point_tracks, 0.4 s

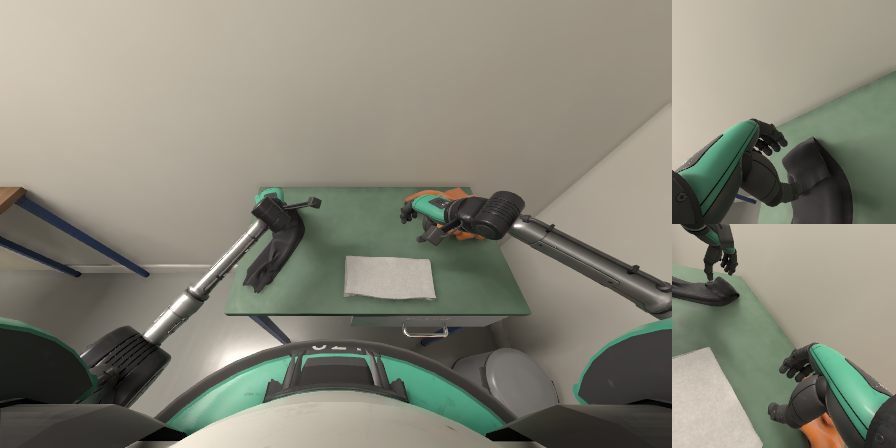R 198 11 575, -3 52 85, -42 -78 46, 46, tips 15 16 125, 21 77 125, 4 78 125, -13 78 122, -28 80 109. L -169 -37 695, -7 40 91, 30 88 -36, 57, tips 15 -11 125, 21 -83 125, 4 -83 125, -13 -83 121, -27 -83 109. Base. Head 0 53. Camera 1420, 0 -59 -81
0: (430.9, 198.6, 0.472)
1: (419.9, 237.8, 0.559)
2: (405.0, 217.3, 0.590)
3: (0.015, 0.016, 0.125)
4: (0.021, 0.077, 0.125)
5: (0.004, 0.078, 0.125)
6: (-0.013, 0.078, 0.122)
7: (-0.028, 0.080, 0.109)
10: (273.6, 190.5, 0.585)
11: (283.1, 222.1, 0.681)
12: (277.9, 200.8, 0.709)
13: (0.015, -0.011, 0.125)
14: (0.021, -0.083, 0.125)
15: (0.004, -0.083, 0.125)
16: (-0.013, -0.083, 0.121)
17: (-0.027, -0.083, 0.109)
base: (0.000, 0.000, 0.000)
head: (0.001, 0.920)

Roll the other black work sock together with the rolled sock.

0: (430.8, 198.3, 0.473)
1: (419.8, 237.5, 0.560)
2: (404.9, 217.2, 0.590)
3: (0.015, 0.016, 0.124)
4: (0.021, 0.076, 0.125)
7: (-0.028, 0.079, 0.109)
10: (266.1, 168.1, 0.629)
11: (277.0, 207.0, 0.699)
12: (273.7, 190.7, 0.746)
14: (0.021, -0.084, 0.125)
16: (-0.012, -0.084, 0.121)
17: (-0.028, -0.086, 0.109)
head: (0.001, 0.919)
